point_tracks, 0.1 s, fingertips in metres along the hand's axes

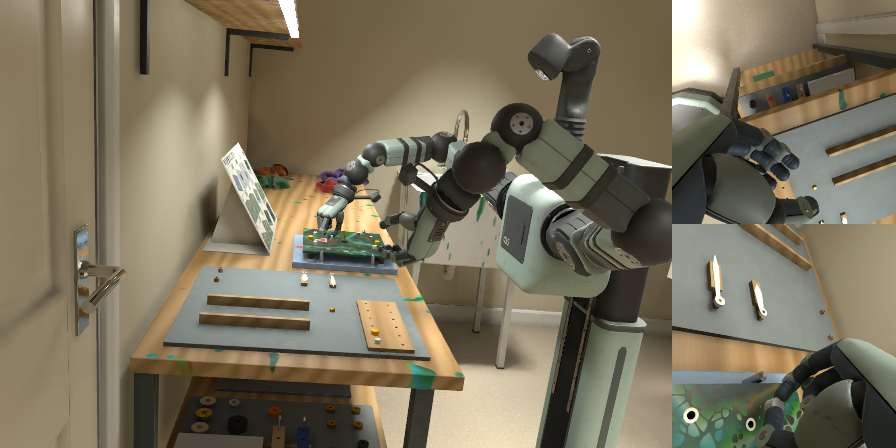R -18 39 1574, -10 97 24, -69 11 -72, 2, tips 15 27 90, 16 47 92, 6 37 53, -9 36 47. L 79 21 906, -62 -1 78, -6 -100 -6, 25, tips 12 -21 105, 18 -58 106, 4 -58 106, -10 -58 102. Base. Camera 500, 9 -97 -24
0: (332.7, 194.6, 1.546)
1: (331.3, 236.8, 1.582)
2: (325.6, 237.8, 1.566)
3 thumb: (0.015, 0.027, 0.090)
4 index: (0.016, 0.047, 0.092)
5 middle: (0.006, 0.037, 0.053)
6 ring: (-0.009, 0.036, 0.047)
10: (443.7, 238.4, 0.812)
11: (384.3, 222.2, 0.904)
12: (385.9, 250.4, 0.907)
13 thumb: (0.012, -0.021, 0.105)
14 index: (0.018, -0.058, 0.106)
15 middle: (0.004, -0.058, 0.106)
16 ring: (-0.010, -0.058, 0.102)
base: (0.000, 0.000, 0.000)

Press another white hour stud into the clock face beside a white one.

0: (331.0, 197.8, 1.556)
1: (329.4, 239.6, 1.592)
2: (324.3, 240.5, 1.577)
3 thumb: (0.015, 0.033, 0.088)
4 index: (0.017, 0.040, 0.088)
10: (443.7, 238.5, 0.812)
11: (384.3, 222.3, 0.904)
12: (386.0, 250.5, 0.907)
13 thumb: (0.012, -0.020, 0.105)
